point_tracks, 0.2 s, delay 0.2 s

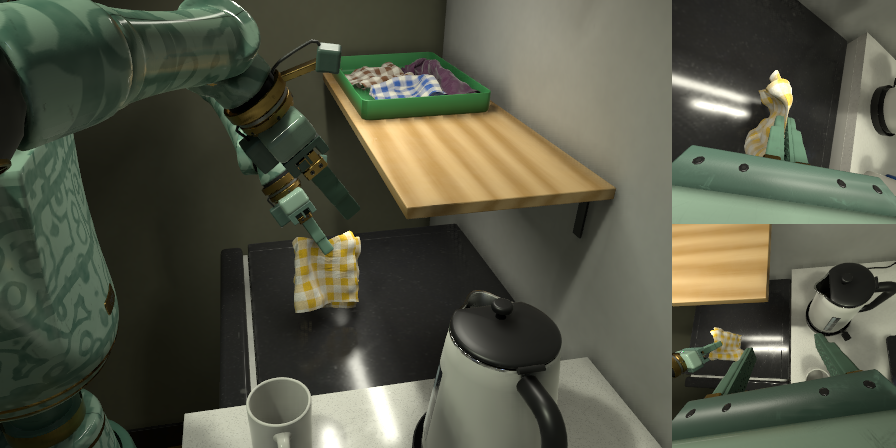R -5 -40 653, 53 61 58, 37 45 -81, 82. L -20 41 1036, 56 80 21, 17 14 -98, 3. Base. Camera 679, -1 -87 -48
0: (268.2, 113.4, 0.583)
1: (315.6, 172.1, 0.694)
2: (348.0, 207.2, 0.612)
10: (286.4, 192.1, 1.011)
11: (325.2, 246.2, 1.025)
12: (323.4, 244.0, 1.047)
base: (0.000, 0.000, 0.000)

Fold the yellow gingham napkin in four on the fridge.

0: (268.2, 113.3, 0.583)
1: (315.6, 172.0, 0.694)
2: (347.9, 207.1, 0.612)
10: (284.4, 196.5, 1.067)
11: (322.4, 247.7, 1.069)
12: (320.8, 246.7, 1.094)
